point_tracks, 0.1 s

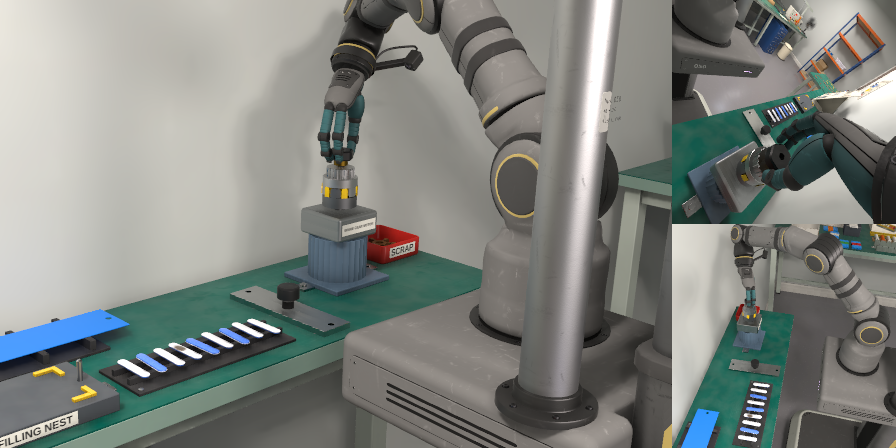R 9 -102 1334, -2 96 27, -45 23 -86, 39, tips 13 13 104, 20 65 105, 5 65 105. Base. Camera 1264, 3 -96 -28
0: (343.4, 64.8, 1.302)
1: (350.1, 147.2, 1.360)
2: (331.7, 154.3, 1.309)
3: (0.013, 0.013, 0.104)
4: (0.020, 0.065, 0.105)
5: (0.005, 0.065, 0.105)
base: (0.000, 0.000, 0.000)

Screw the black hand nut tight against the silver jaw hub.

0: (343.0, 64.9, 1.301)
1: (349.5, 147.4, 1.359)
2: (331.5, 154.2, 1.309)
4: (0.020, 0.063, 0.105)
5: (0.005, 0.063, 0.105)
